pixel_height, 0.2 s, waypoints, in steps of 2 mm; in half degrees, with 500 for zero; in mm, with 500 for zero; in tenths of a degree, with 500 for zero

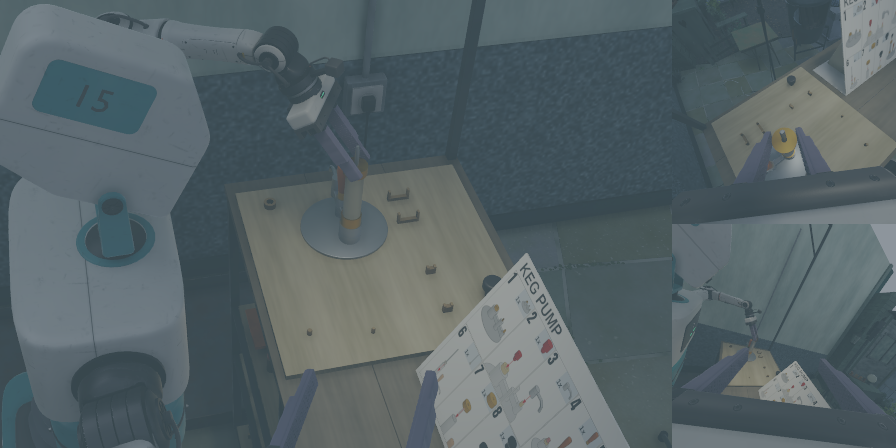R 87 889 657, 26 13 96, 93 -31 -21, 128. L 104 1156 1334, 58 80 -16, -27 0 -96, 44. Base. Camera 2212, 4 70 71, 100 -6 0

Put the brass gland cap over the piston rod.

R368384661 L356164527500529500490
